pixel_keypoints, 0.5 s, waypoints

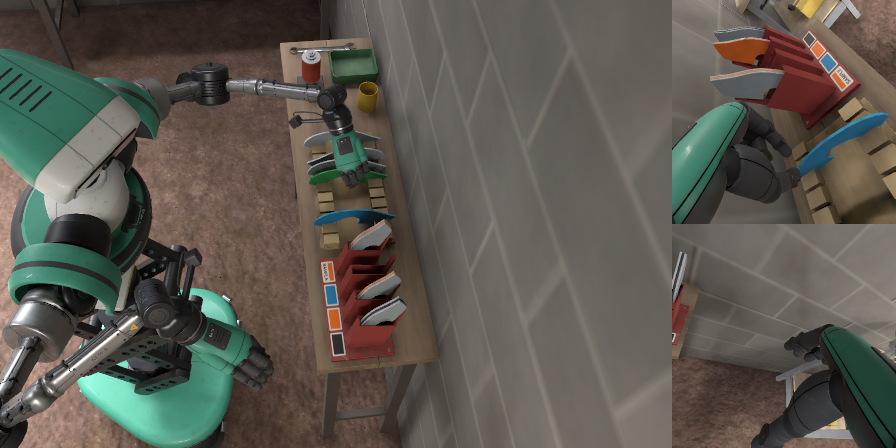R -175 233 1181, -3 52 85, 97 24 -11, 96, tips 15 -12 123, 21 106 124, 4 106 125, -13 107 122, -28 104 102. L 38 -112 1705, 24 50 83, -15 -82 54, 5, tips 15 -32 124, 16 -61 126, 7 -43 74, -10 -40 66, -22 -39 59. Base. Camera 2384, 4 -52 -85

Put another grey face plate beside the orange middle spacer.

R392658500 L522348567519384565521397564t500500500i500500500m500500500r500500500l500500500
